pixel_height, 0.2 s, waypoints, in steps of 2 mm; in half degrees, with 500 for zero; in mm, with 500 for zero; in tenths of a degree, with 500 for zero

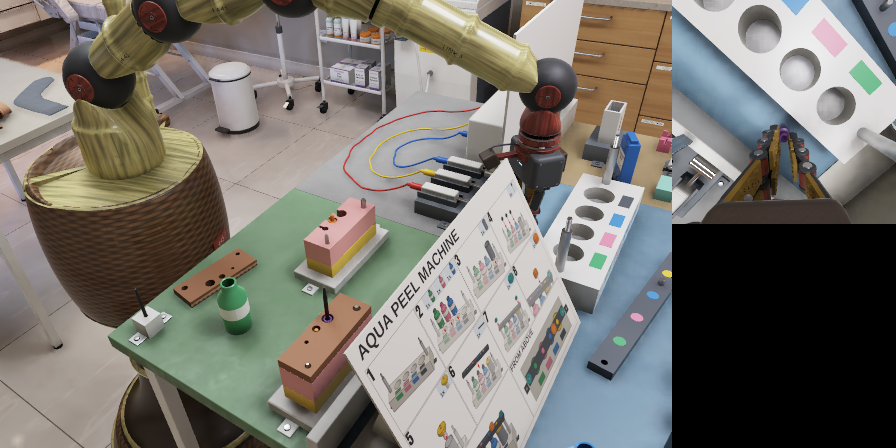R 289 635 792, -1 100 0, 19 0 -98, 12. Base. Camera 1569, -4 60 80, 100 7 0

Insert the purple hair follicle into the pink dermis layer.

R523230470500500500489 B500500500
